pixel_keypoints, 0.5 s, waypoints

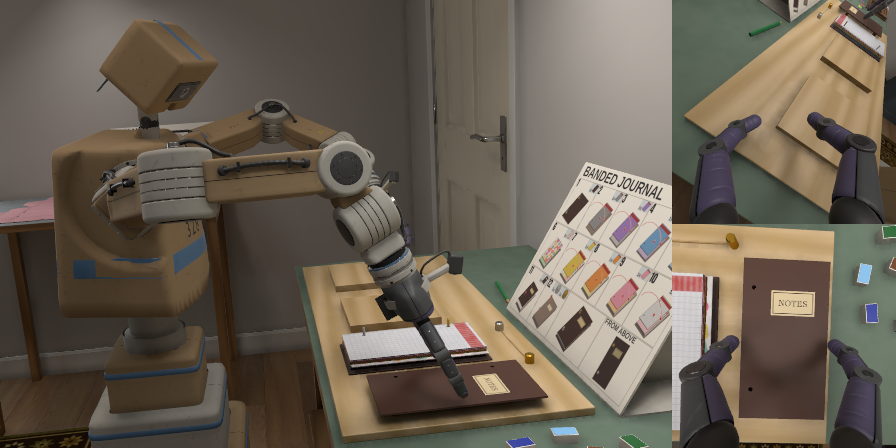R 150 193 969, 47 85 24, 11 21 -97, 106, tips 0 -62 146, 0 61 147. L 135 33 1611, 33 74 -58, -76 -15 -63, 54, tips 0 36 146, 0 -35 146. Base. Camera 465, -6 -97 -22

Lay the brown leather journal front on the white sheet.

R572618502600700500623756504t500503500i500498500 L539463500548517501569524499t500497500i500503500 B500500500
